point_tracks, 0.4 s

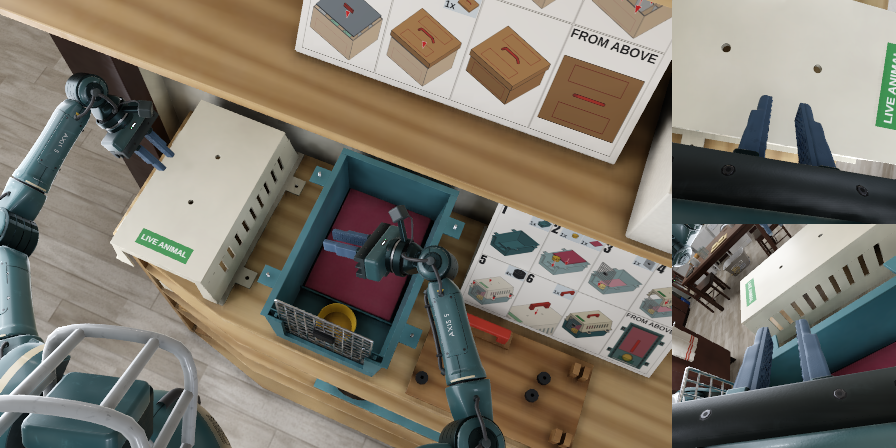R -3 31 1255, -86 -20 47, 49 -56 67, 24. L -357 -134 1373, 51 55 67, -42 83 -37, 24. Base. Camera 2248, 0 -41 -91
0: (391.0, 253.5, 1.200)
1: (327.9, 246.3, 1.241)
2: (339.3, 232.9, 1.270)
10: (120.2, 120.2, 1.293)
11: (156.8, 166.4, 1.365)
12: (167.6, 149.5, 1.381)
base: (0.000, 0.000, 0.000)

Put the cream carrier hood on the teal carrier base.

0: (353.7, 225.8, 1.204)
1: (296.9, 233.3, 1.263)
2: (307.7, 218.0, 1.289)
10: (120.1, 120.1, 1.292)
11: (156.7, 166.4, 1.364)
12: (167.5, 149.5, 1.380)
